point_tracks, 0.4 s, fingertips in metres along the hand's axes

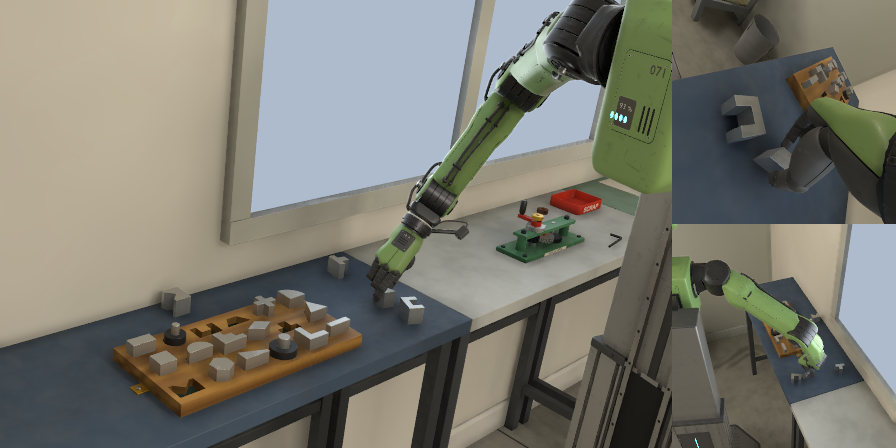R 96 138 1730, -34 77 54, -51 33 -79, 20, tips 15 23 124, 15 71 125, 6 44 74, -10 40 66. Camera 786, 12 -92 -37
0: (404.8, 246.0, 1.666)
1: (386.8, 287.0, 1.746)
2: (377.7, 294.6, 1.715)
3 thumb: (0.015, 0.023, 0.124)
4 index: (0.015, 0.071, 0.125)
5 middle: (0.006, 0.044, 0.074)
6 ring: (-0.010, 0.040, 0.066)

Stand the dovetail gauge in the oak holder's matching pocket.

0: (404.5, 245.9, 1.666)
1: (385.8, 287.8, 1.743)
2: (378.6, 293.9, 1.718)
3 thumb: (0.015, 0.029, 0.124)
4 index: (0.015, 0.067, 0.125)
